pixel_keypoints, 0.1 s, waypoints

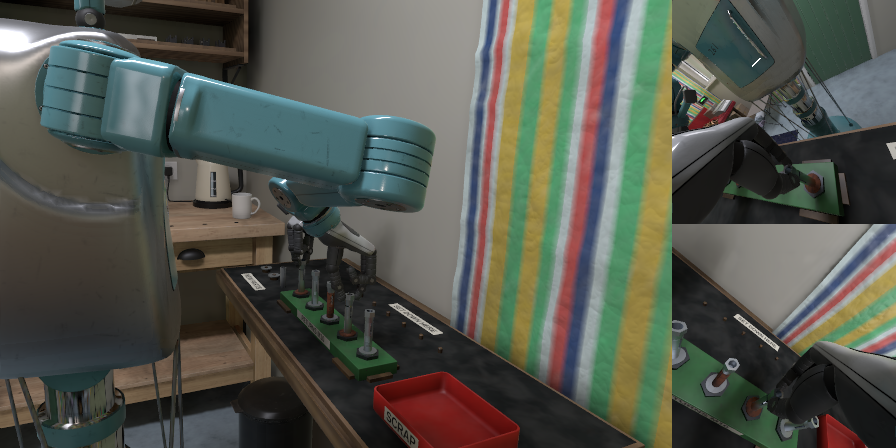R 25 122 893, -4 98 21, 95 -3 30, 5, tips 15 32 124, 15 60 126, 6 44 74. L -74 76 1091, -4 98 21, 49 -16 86, 3, tips 14 -33 124, 16 -59 126, 6 -43 72. Base. Camera 422, 4 -98 -21

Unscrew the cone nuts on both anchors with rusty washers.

R516502500508603497517600503t501512496i502491496m500500497 L467470499465550498464553501t502488496i502511496m500500497 B500499500
